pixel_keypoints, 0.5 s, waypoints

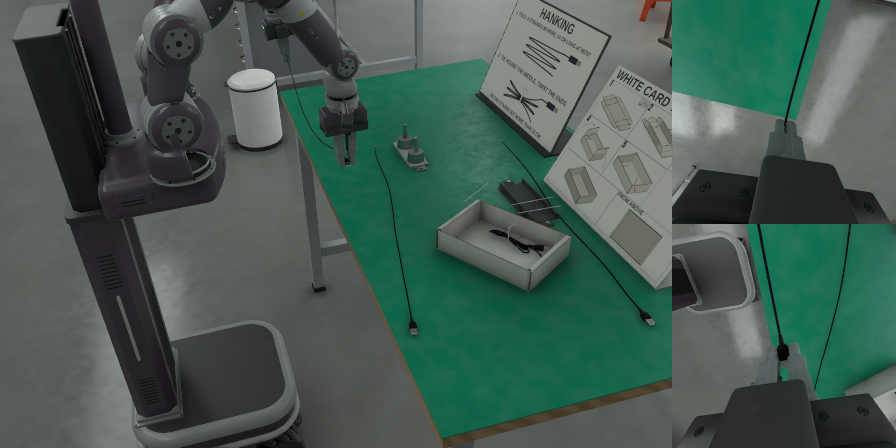R 22 -145 1463, 7 82 56, 96 -21 20, 14. L -152 -508 2007, 14 75 65, -95 28 -12, 2. Base. Camera 838, -7 -82 -56

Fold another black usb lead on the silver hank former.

R549335474550412478558408475 L473197484480253486484251485 B500500500
